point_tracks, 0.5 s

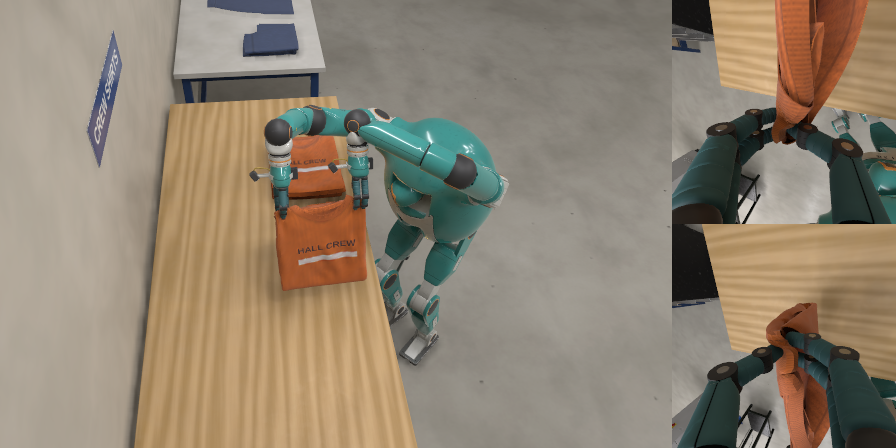R -148 -29 1651, 1 90 43, -16 -43 89, 1, tips 0 -8 142, 12 10 145, -12 10 145. L 64 -58 1686, 3 91 42, -17 -41 90, 3, tips 0 10 142, 12 -12 145, -12 -10 144. Base. Camera 2375, 3 -70 -72
0: (279.7, 172.2, 1.598)
1: (282.3, 214.2, 1.641)
2: (281.7, 211.1, 1.660)
3: (0.000, -0.008, 0.142)
4: (0.012, 0.010, 0.145)
5: (-0.012, 0.010, 0.145)
10: (356.9, 162.4, 1.636)
11: (356.8, 200.9, 1.697)
12: (358.4, 204.0, 1.676)
13: (0.000, 0.010, 0.142)
14: (0.012, -0.012, 0.145)
15: (-0.012, -0.010, 0.144)
base: (0.000, 0.000, 0.000)

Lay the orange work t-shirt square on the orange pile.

0: (279.5, 171.8, 1.599)
1: (282.1, 213.8, 1.642)
2: (281.6, 210.8, 1.660)
3: (0.000, 0.013, 0.130)
4: (0.012, -0.008, 0.136)
5: (-0.012, -0.008, 0.136)
10: (356.9, 161.9, 1.636)
11: (356.9, 200.6, 1.696)
12: (358.3, 203.3, 1.678)
13: (0.000, -0.011, 0.130)
14: (0.012, 0.007, 0.137)
15: (-0.012, 0.006, 0.136)
base: (-0.023, -0.028, 0.000)
